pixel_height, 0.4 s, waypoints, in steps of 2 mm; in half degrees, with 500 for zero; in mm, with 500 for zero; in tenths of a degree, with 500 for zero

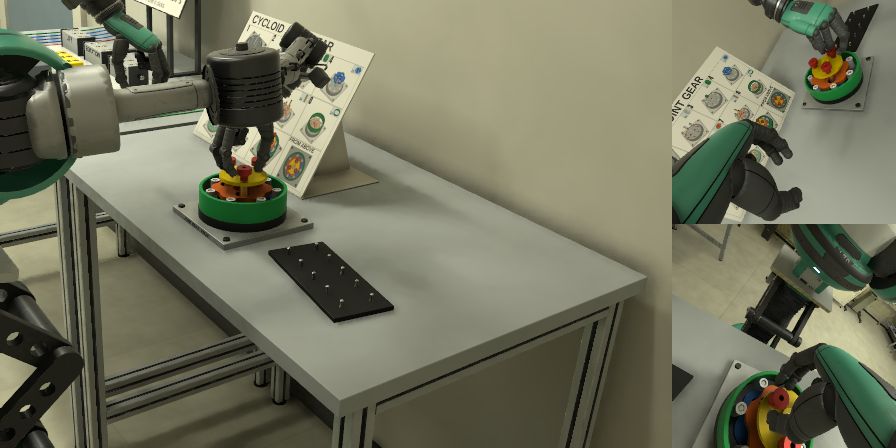R -118 505 1325, 0 100 0, -89 0 -46, 33, tips 15 23 124, 23 71 125, 6 71 125, -10 40 66, -21 39 60. L -339 446 1546, 0 100 0, -100 0 10, 36, tips 15 -21 125, 24 -72 126, 6 -72 125, -10 -40 66, -21 -39 59. Base. Camera 1469, 3 41 91, 100 -7 0

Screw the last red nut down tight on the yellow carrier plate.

R244165482500501500486t500507500i500493500m501491500r500500500l500500500 L138087511500501500501t500500500i500500500m499499501r500500499l500500500 B500500500
